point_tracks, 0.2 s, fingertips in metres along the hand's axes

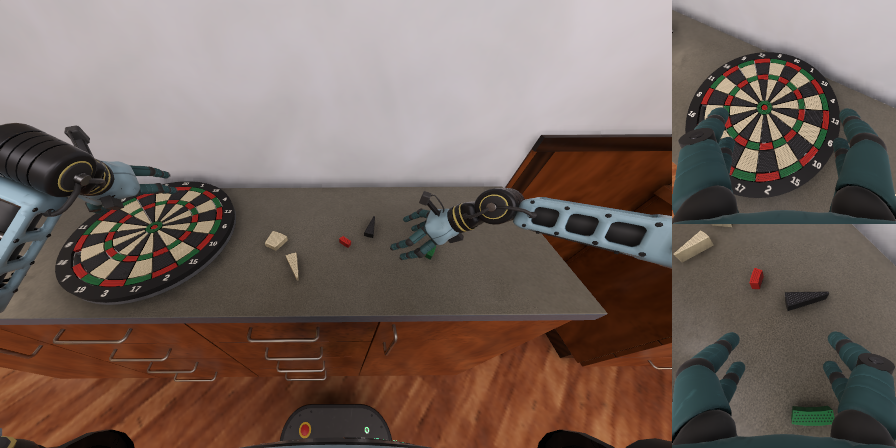R 186 33 593, -56 31 77, 47 -65 60, 92, tips 19 -54 131, 19 54 131, -19 54 131, -19 -54 131. L -434 -69 480, -35 3 94, 87 -37 34, 112, tips 19 66 131, 19 -66 131, -19 -66 131, -19 66 131. Base. Head 0 47. Camera 523, 0 -68 -73
0: (448.2, 221.4, 0.500)
1: (398.9, 250.9, 0.559)
2: (411.0, 222.0, 0.627)
3 thumb: (0.019, -0.054, 0.131)
4 index: (0.019, 0.054, 0.131)
5 middle: (-0.019, 0.054, 0.131)
6 ring: (-0.019, -0.054, 0.131)
10: (96.1, 178.7, 0.368)
11: (166.7, 181.4, 0.502)
12: (94.6, 201.1, 0.458)
13 thumb: (0.019, 0.066, 0.131)
14 index: (0.019, -0.066, 0.131)
15 middle: (-0.019, -0.066, 0.131)
16 ring: (-0.019, 0.066, 0.131)
base: (0.000, 0.000, 0.000)
head: (0.000, 0.821)

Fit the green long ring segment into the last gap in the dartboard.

0: (447.5, 221.1, 0.501)
1: (398.4, 250.8, 0.560)
2: (410.6, 221.8, 0.628)
3 thumb: (0.019, -0.055, 0.131)
10: (96.2, 178.7, 0.369)
11: (166.7, 181.4, 0.503)
12: (94.8, 201.1, 0.459)
base: (0.000, -0.035, -0.001)
